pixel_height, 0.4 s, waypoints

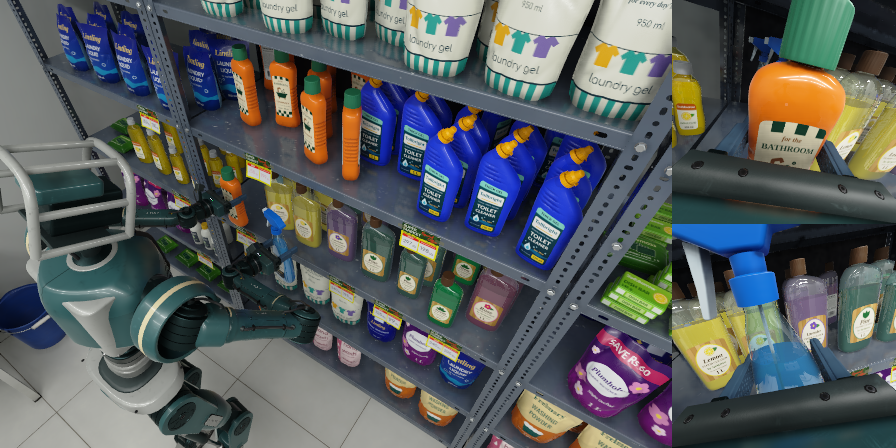R -173 1008 909, 71 8 70, 71 -5 -70, 70. L -383 1010 1177, 68 7 73, 73 0 -69, 75. Base. Camera 1168, -1 71 70, 100 1 0

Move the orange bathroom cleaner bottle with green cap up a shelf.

R285243161500500500490 L216204160501500499490 B500500500
